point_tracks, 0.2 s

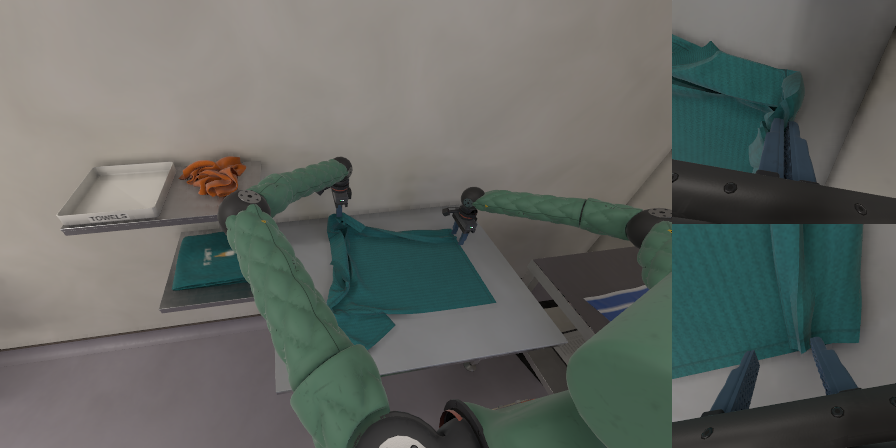R 519 55 1320, -2 74 67, -15 -67 73, 55. L 12 -45 1256, -2 74 68, -15 -67 73, 3. Base. Camera 966, 2 -74 -67
0: (465.1, 214.7, 1.239)
1: (460.5, 242.2, 1.293)
2: (452.9, 230.0, 1.348)
10: (338.6, 187.9, 1.174)
11: (337.4, 210.1, 1.264)
12: (338.3, 213.8, 1.247)
base: (0.000, 0.000, 0.000)

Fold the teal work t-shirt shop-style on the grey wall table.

0: (465.5, 212.8, 1.231)
1: (460.9, 240.5, 1.285)
2: (453.2, 228.3, 1.340)
10: (338.6, 187.9, 1.174)
11: (337.4, 210.3, 1.263)
12: (338.2, 213.5, 1.248)
